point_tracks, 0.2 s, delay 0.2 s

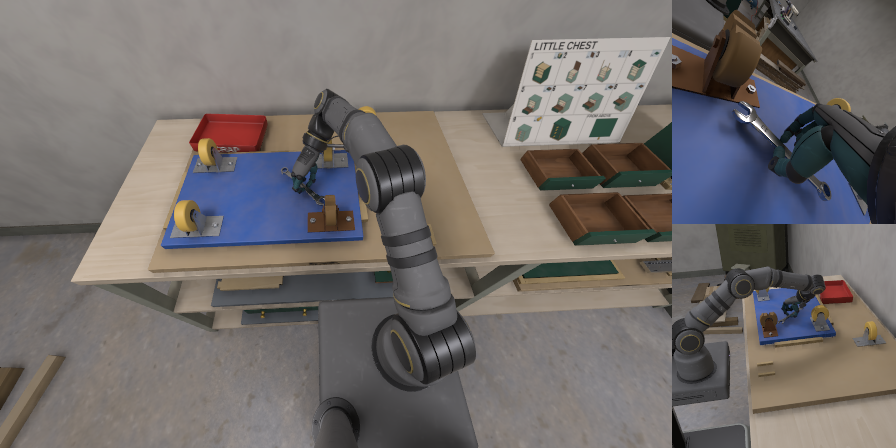R -85 -95 684, -7 61 79, -65 57 -50, 3, tips 15 28 91, 15 49 92, 6 37 53. Base. Camera 592, 0 -54 -84
0: (302.3, 151.9, 0.589)
1: (306.8, 186.2, 0.690)
2: (300.8, 190.4, 0.678)
3: (0.015, 0.028, 0.091)
4: (0.015, 0.049, 0.092)
5: (0.006, 0.037, 0.053)
base: (0.000, 0.000, 0.000)

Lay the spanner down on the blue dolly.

0: (273.7, 161.6, 0.575)
1: (282.1, 195.6, 0.675)
2: (277.5, 200.1, 0.664)
3: (0.015, 0.032, 0.089)
4: (0.016, 0.044, 0.090)
5: (0.006, 0.038, 0.053)
